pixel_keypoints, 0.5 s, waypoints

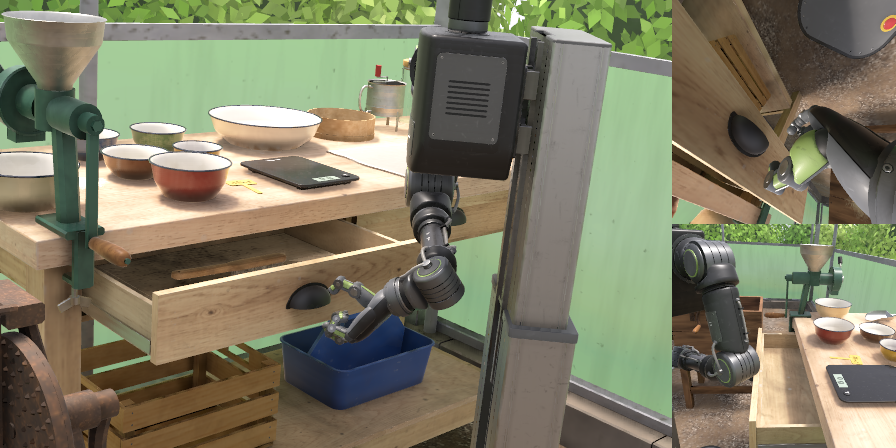R -15 144 1681, -90 -28 34, -21 95 23, 34, tips 18 16 103, 18 83 101, 6 50 71, -12 46 64, -26 44 58. Camera 1379, 8 -96 -28

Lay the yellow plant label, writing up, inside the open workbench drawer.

R529560538479501486465537484t500502496i500499497m500500500r500500499l500500499
